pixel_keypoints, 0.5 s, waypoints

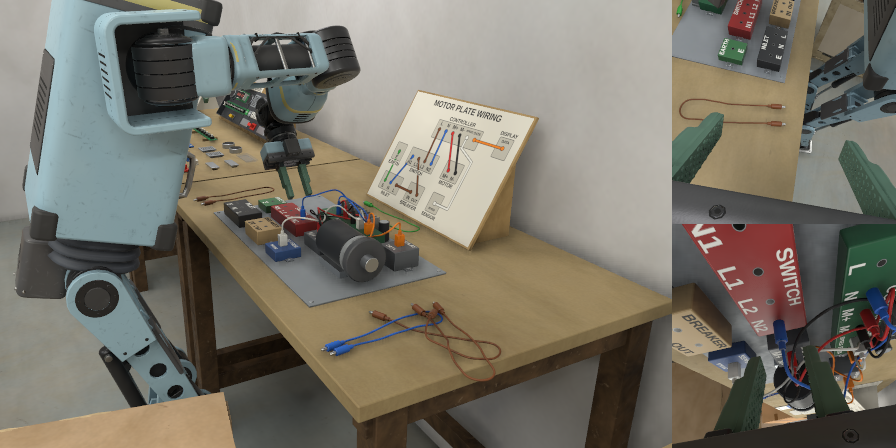R -83 -72 1398, 29 92 -27, 89 -16 43, 33. L -397 -329 1632, 32 89 -33, -88 16 -44, 99. Base. Camera 518, 0 -94 -35

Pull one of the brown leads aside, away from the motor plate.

R481340432467417434491425443 L339258500 B500500500
